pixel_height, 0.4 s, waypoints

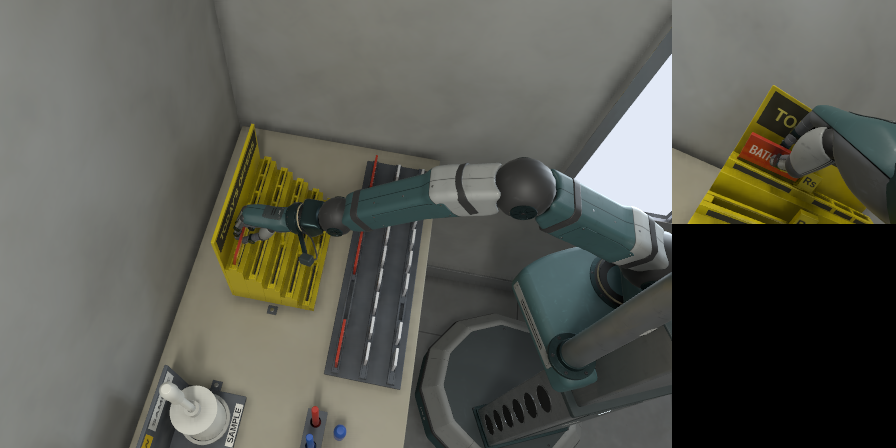R -176 1044 515, -52 85 -5, -82 -48 31, 0, tips 16 38 124, 16 54 125, 6 45 63. Base. Camera 1245, 2 88 47, 100 -3 0

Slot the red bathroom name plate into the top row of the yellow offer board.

R241236199500500503500t502510497i502490497m500500501 B500500500
